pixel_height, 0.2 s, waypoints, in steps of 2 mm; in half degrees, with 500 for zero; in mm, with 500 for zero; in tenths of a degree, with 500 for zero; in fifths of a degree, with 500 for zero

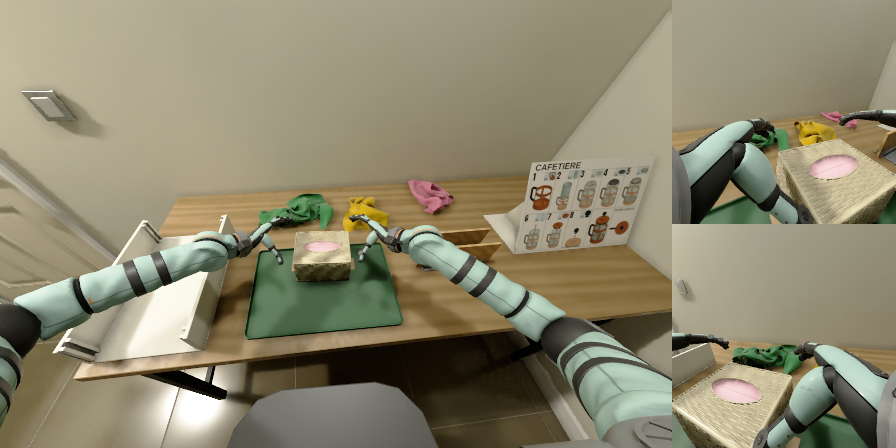R 49 492 406, -80 60 -4, -11 -9 99, 81, tips 13 -31 89, 18 110 90, 4 111 91. L -129 492 399, 80 60 3, -3 9 -100, 81, tips 13 31 89, 17 -110 90, 3 -110 91. Base. Head -4 43. Camera 1445, 0 73 69, 100 0 0

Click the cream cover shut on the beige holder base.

R352239476500500500500t500503502i500497502m500497502 L288240477t500497503i500505503m500502502 B500500500
